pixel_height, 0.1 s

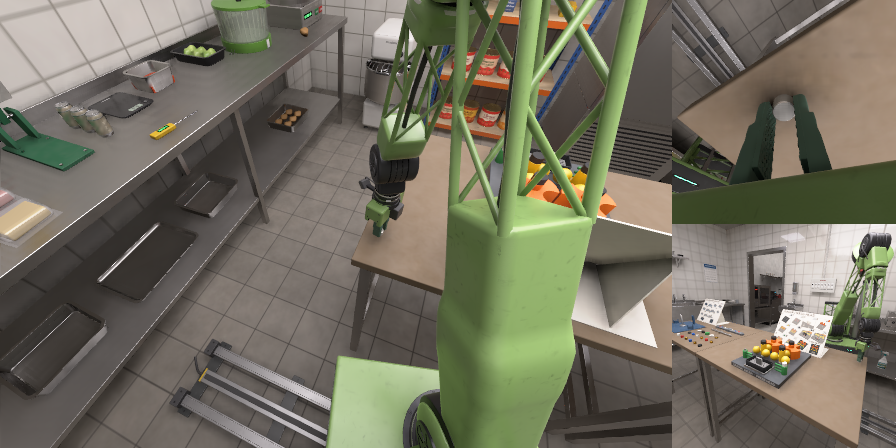R 123 616 487, 0 100 -1, 61 1 79, 20. Base. Camera 622, 0 77 64, 100 0 0

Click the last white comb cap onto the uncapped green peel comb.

R378231007500500500480 B500500500
